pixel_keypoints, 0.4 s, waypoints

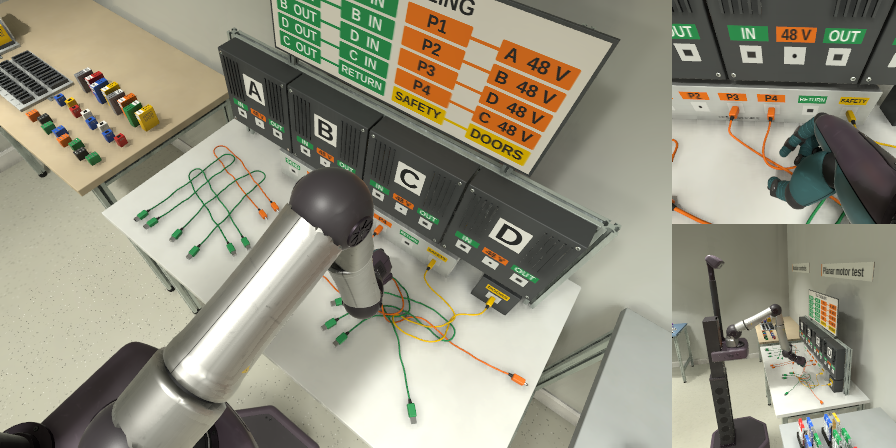R 60 95 1001, -36 8 93, 80 -48 35, 16, tips 15 25 124, 15 69 125, 6 43 74, -10 40 66, -21 39 60. Base. Camera 1760, 3 -56 -83

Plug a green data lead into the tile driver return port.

R551557503518571492526556496t500499500i500500500m500500500r500500500l500500500
